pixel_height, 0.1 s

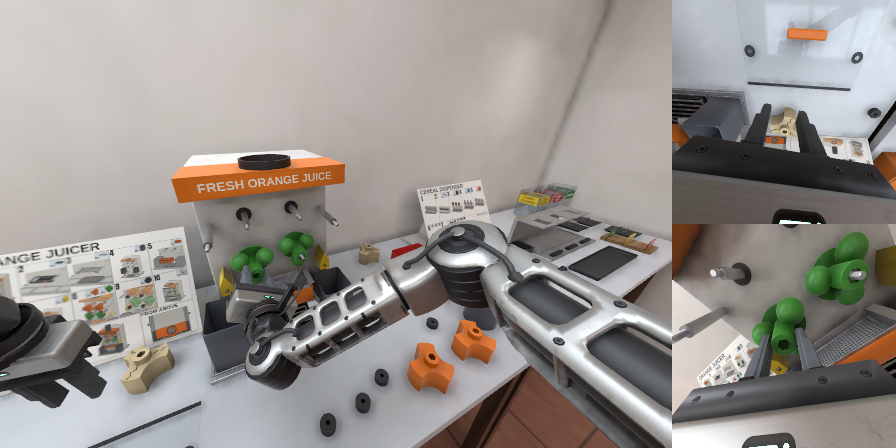R -173 302 393, -42 -1 91, 79 50 37, 33. L -368 349 187, -2 99 15, -97 2 -24, 36. Base. Camera 542, 0 42 91, 100 0 0

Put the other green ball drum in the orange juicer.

R254268240500500500490 L075391194 B500500500
